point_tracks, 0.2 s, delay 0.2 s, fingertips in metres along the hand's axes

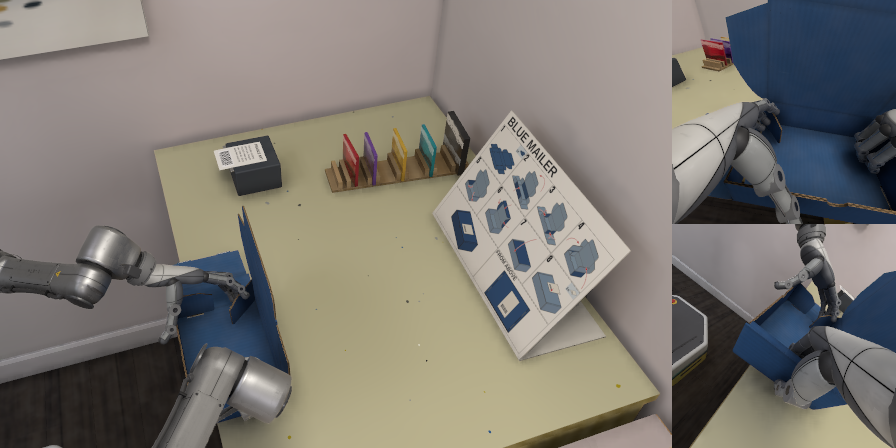R -161 327 1165, 1 73 68, -37 -63 68, 6, tips 17 42 131, 24 63 133, 6 65 132, -11 65 130. L -248 189 1259, 37 91 18, -75 41 -52, 104, tips 6 33 119, 33 -139 116, 5 -135 120, -11 -130 121. Base. Camera 1074, 1 -71 -71
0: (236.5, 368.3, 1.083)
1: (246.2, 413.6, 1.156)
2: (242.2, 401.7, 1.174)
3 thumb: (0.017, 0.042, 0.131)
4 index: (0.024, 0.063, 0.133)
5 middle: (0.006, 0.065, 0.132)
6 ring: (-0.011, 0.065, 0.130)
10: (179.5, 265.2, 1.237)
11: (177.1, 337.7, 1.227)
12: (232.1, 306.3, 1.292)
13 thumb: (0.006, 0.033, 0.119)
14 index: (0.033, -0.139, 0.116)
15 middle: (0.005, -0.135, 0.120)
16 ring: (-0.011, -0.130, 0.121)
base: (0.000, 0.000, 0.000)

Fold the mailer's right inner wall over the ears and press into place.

0: (239.7, 374.8, 1.074)
1: (246.1, 411.3, 1.160)
2: (242.7, 401.3, 1.172)
3 thumb: (0.019, 0.067, 0.120)
4 index: (0.023, 0.052, 0.128)
5 middle: (0.006, 0.059, 0.131)
6 ring: (-0.011, 0.063, 0.130)
10: (181.8, 267.4, 1.243)
11: (177.7, 339.7, 1.230)
12: (232.7, 309.8, 1.297)
13 thumb: (0.006, 0.032, 0.120)
14 index: (0.025, -0.133, 0.120)
15 middle: (0.006, -0.135, 0.120)
